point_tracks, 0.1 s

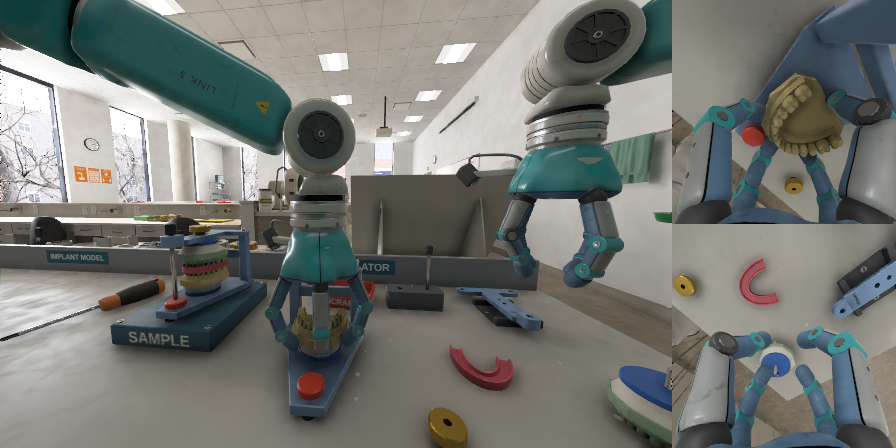R 236 47 248, 0 99 11, 100 0 0, 38, tips 0 -25 123, 25 0 123, 0 26 123, -26 0 123. L -17 130 255, 1 99 11, -9 -11 99, 55, tips 0 53 123, 30 0 122, 0 -15 122, -29 0 122. Base. Camera 202, 0 -99 -11
0: (560.0, 154.5, 0.236)
1: (521.9, 265.5, 0.248)
2: (573.8, 265.7, 0.248)
3: (0.000, -0.025, 0.123)
4: (0.025, 0.000, 0.123)
5: (0.000, 0.026, 0.123)
6: (-0.026, 0.000, 0.123)
10: (317.9, 232.6, 0.242)
11: (319.2, 319.3, 0.292)
12: (320.9, 360.1, 0.218)
13: (0.000, 0.053, 0.123)
14: (0.030, 0.000, 0.122)
15: (0.000, -0.015, 0.122)
16: (-0.029, 0.000, 0.122)
base: (0.000, 0.000, 0.000)

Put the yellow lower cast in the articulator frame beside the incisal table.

0: (560.0, 154.6, 0.236)
1: (521.9, 265.6, 0.248)
2: (573.8, 265.8, 0.249)
5: (0.000, 0.026, 0.124)
10: (317.8, 236.7, 0.243)
11: (319.3, 325.7, 0.285)
12: (320.7, 359.1, 0.226)
13: (0.000, 0.031, 0.121)
14: (0.008, -0.002, 0.113)
15: (0.004, 0.004, 0.111)
16: (-0.011, -0.002, 0.115)
